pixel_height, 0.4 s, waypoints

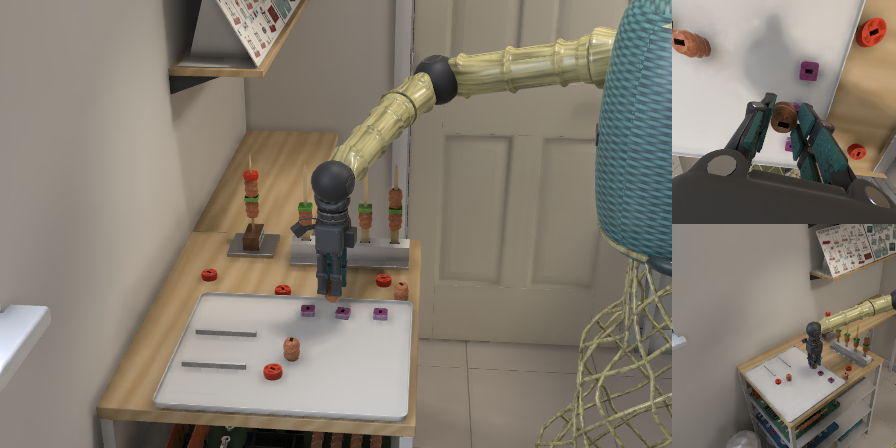R -12 946 1698, -1 100 0, 24 0 97, 31. Base. Camera 1049, 0 43 90, 100 0 0

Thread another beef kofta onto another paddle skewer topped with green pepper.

R337247157499534499492 B500500500
